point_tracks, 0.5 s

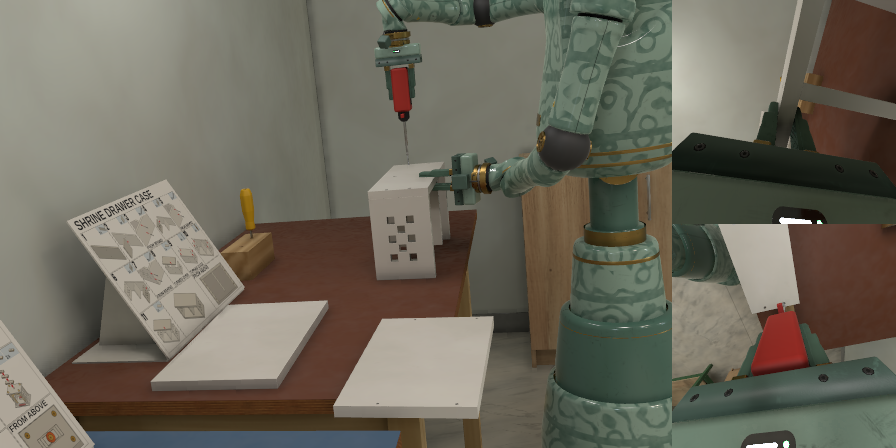R 165 -326 2010, 11 97 21, -97 6 23, 42. L 206 -100 1841, -89 0 46, 11 97 20, 17. Base. Camera 1297, -11 -97 -21
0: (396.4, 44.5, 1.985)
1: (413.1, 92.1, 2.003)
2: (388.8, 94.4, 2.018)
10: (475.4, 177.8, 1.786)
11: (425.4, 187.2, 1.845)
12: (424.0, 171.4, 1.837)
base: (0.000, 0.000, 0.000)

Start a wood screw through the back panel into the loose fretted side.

0: (396.2, 46.5, 1.987)
1: (410.9, 94.2, 2.006)
2: (390.5, 96.2, 2.018)
10: (476.0, 181.0, 1.788)
11: (425.8, 188.3, 1.844)
12: (424.9, 179.8, 1.841)
